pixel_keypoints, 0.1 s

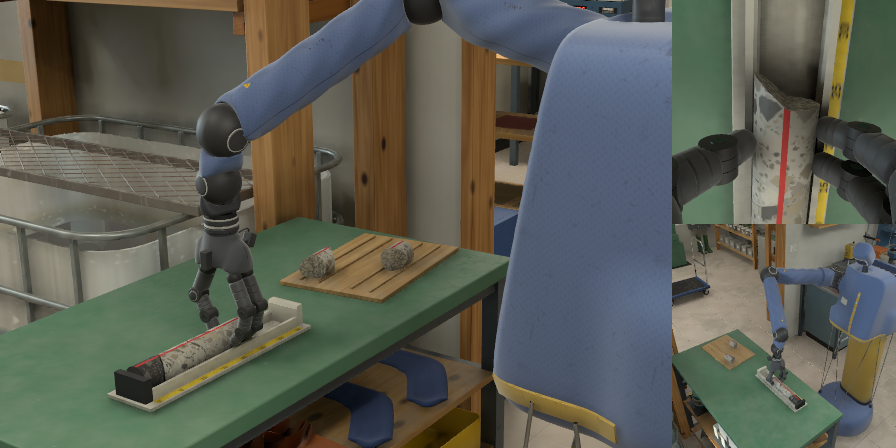R -189 180 1952, 2 95 30, 80 16 -58, 42, tips 0 -32 176, 15 32 178, -15 32 178. Base. Camera 1644, -3 -96 -29

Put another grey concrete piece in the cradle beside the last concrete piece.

R388554500377644501406656499t500498500i500502500m500502500 B500500500
